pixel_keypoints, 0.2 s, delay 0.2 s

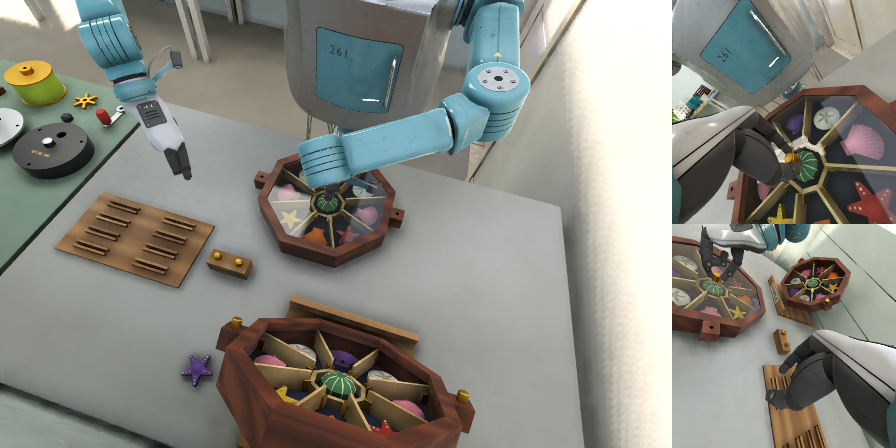R -299 -112 654, -7 53 84, 52 74 -42, 18, tips 15 24 125, 15 69 125, 6 43 74. L -15 -74 718, -8 54 84, -2 84 -54, 9, tips 15 -28 124, 16 -59 126, 7 -45 63. Base. Camera 629, 7 -54 -84

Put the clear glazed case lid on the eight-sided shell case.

R345425428362480438369498441t500503499i500497499m500500500 L523377438518453445512433450t500502500i499492499m500501505 B500500500
